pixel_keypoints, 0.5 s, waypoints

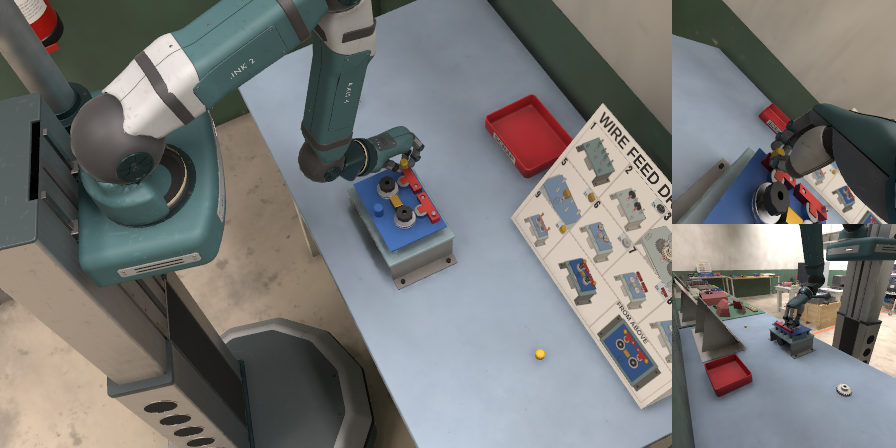R 128 -116 1391, 34 34 88, 78 -62 -6, 6, tips 14 34 124, 25 54 125, 7 55 125. Base. Camera 2138, -12 -50 -86

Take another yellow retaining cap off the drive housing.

R549360496562408496571398496t504519493i497492496m499492496 B500500500
